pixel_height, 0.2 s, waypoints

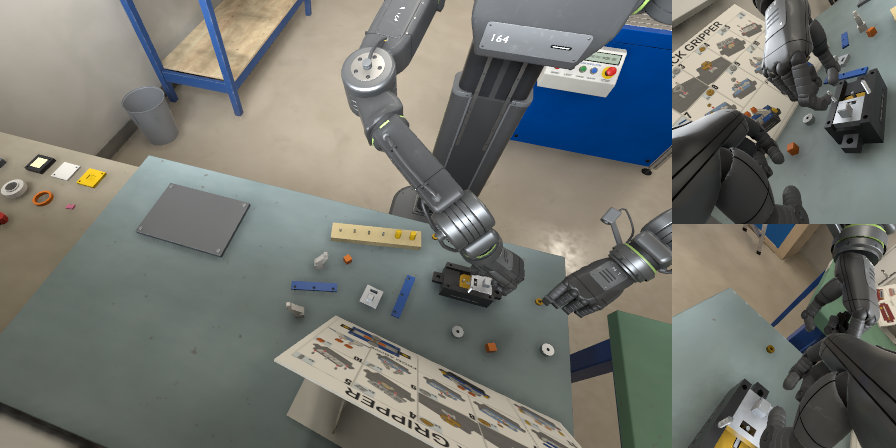R 284 603 267, 3 100 -1, 95 -3 -30, 10, tips 14 23 90, 14 56 92, 5 37 62, -8 34 55, -18 33 50. L 382 597 224, -21 97 -6, 87 22 44, 13, tips 14 -21 91, 14 -58 91, 5 -37 63, -8 -34 55, -18 -33 50. Base. Camera 677, -1 84 54, 100 1 0

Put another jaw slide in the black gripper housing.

R490277074t500501500i500500500m500500500r500499499l500500500 L552297080t500500499i500501500m500500500r500500500l501500500 B502500500
